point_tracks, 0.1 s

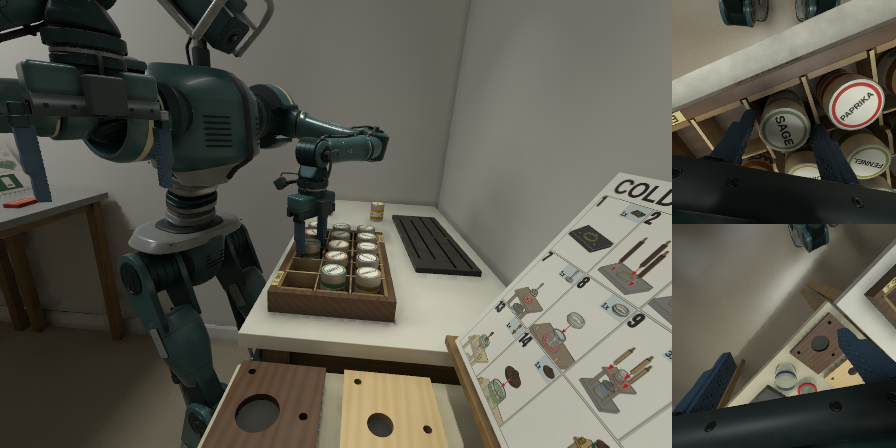R -264 -48 366, -6 95 32, 65 -21 73, 110. L -58 46 728, -5 95 31, 62 -22 75, 60. Base. Camera 347, 5 -95 -32
0: (90.3, 68.9, 0.327)
1: (34.7, 189.0, 0.318)
2: (167.7, 176.6, 0.413)
10: (311.4, 192.4, 0.690)
11: (321.2, 238.5, 0.758)
12: (297.7, 247.5, 0.698)
base: (0.000, 0.000, 0.000)

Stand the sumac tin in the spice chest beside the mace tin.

10: (311.5, 188.9, 0.688)
11: (321.3, 235.4, 0.755)
12: (297.8, 244.2, 0.695)
